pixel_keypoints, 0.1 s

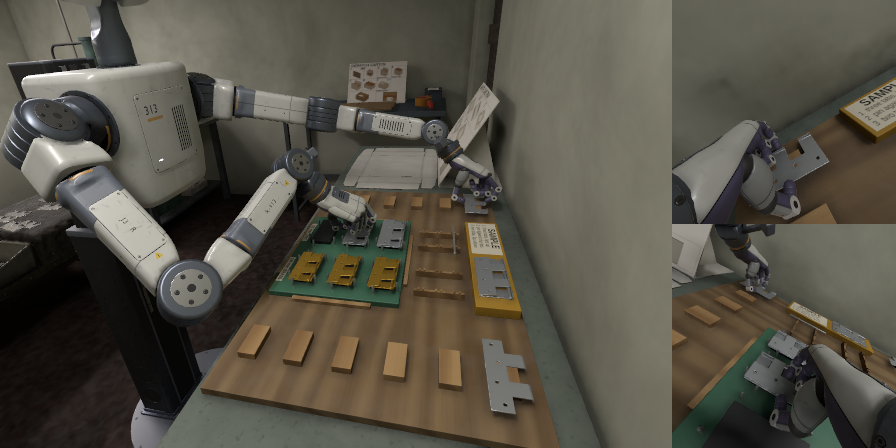R 43 16 894, 16 74 66, 98 -2 -21, 15, tips 17 27 106, 17 68 108, 6 45 63, -10 42 56, -22 42 51. L 376 -54 1007, 6 98 21, -95 -1 32, 31, tips 16 -15 108, 16 -79 109, 7 -43 74, -10 -40 66, -21 -39 60. Base. Camera 1296, -6 -89 -45

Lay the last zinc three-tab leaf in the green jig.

R510450500509509501525509499t500498500i500501500m500499503r500499502l500499502 L638402500628469499645469501t500497503i500503502m500500497r500500497l500500498 B500500500
